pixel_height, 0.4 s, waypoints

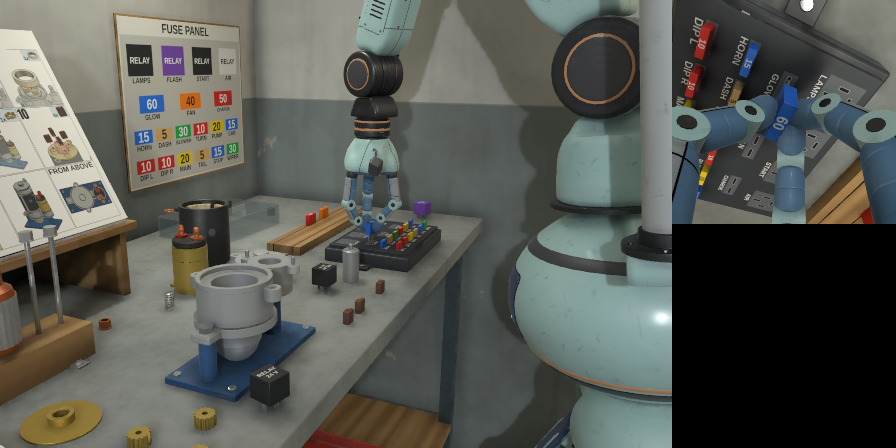R 60 264 1008, -1 100 1, -87 -1 49, 3, tips 0 -12 145, 8 6 144, -1 6 145. Base. Camera 329, 0 26 97, 100 0 0

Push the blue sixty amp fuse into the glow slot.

R368225058500500500541t500533475i465478462m533475457 B500500500
